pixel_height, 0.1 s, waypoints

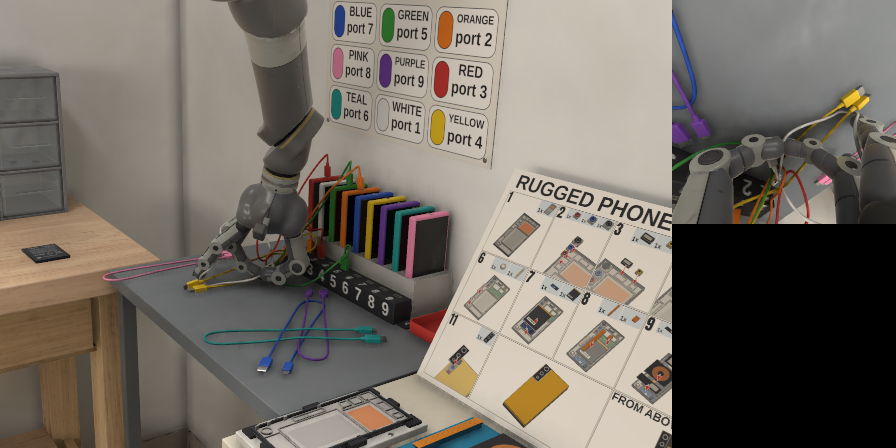R -110 458 1202, -18 96 21, -96 -22 18, 0, tips 0 -11 158, 30 95 176, 0 7 160, -30 95 177. Base. Camera 473, 1 29 96, 100 -4 0

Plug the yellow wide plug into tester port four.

R260276015500476500500t500508495i500499500m500486491r500500500 B500500500
